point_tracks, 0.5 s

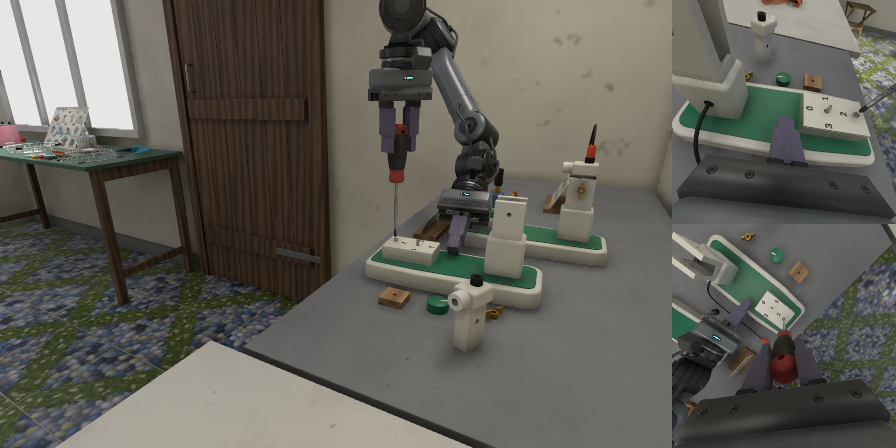R 108 -137 678, 2 95 32, -93 14 -34, 32. L 217 41 723, -38 77 -52, -88 -12 46, 0. Base. Camera 1127, -2 -95 -32
0: (399.7, 69.4, 0.640)
1: (410.4, 142.9, 0.687)
2: (384.2, 144.8, 0.669)
10: (466.2, 197.3, 0.785)
11: (447.4, 244.5, 0.727)
12: (458.5, 246.1, 0.718)
base: (0.000, 0.000, 0.000)

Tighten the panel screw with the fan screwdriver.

0: (399.5, 68.9, 0.640)
1: (397.0, 141.8, 0.698)
2: (397.7, 144.9, 0.658)
10: (465.3, 198.5, 0.787)
11: (446.5, 246.0, 0.731)
12: (457.5, 247.7, 0.721)
